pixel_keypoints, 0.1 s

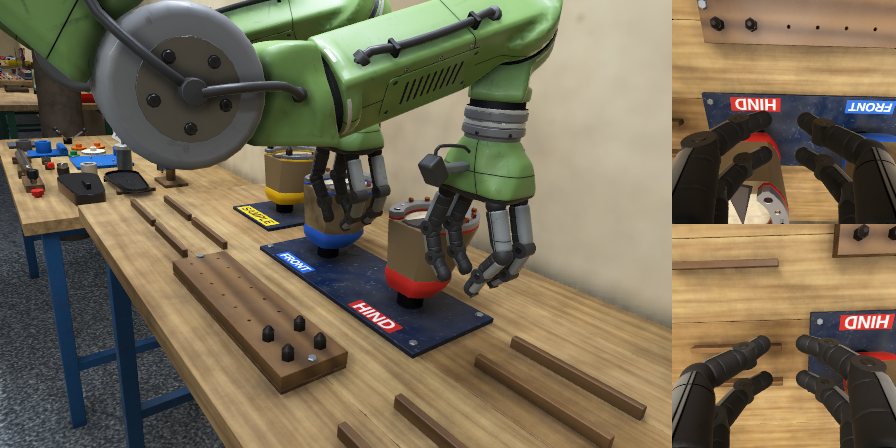R 146 53 516, -6 94 34, -59 -31 75, 22, tips 18 -19 147, 18 19 147, -18 19 147, -18 -19 147. L 16 -14 642, 0 93 37, -60 -30 75, 22, tips 18 19 147, 18 -19 146, -18 -18 147, -18 19 146. Base. Camera 346, 6 -94 -33

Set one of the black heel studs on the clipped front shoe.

R647441451646621448611593457t500499500i500500500m500500500r500501500 L496392450486518458507535450t500500500i500500500m500500500r500499500 B500500500
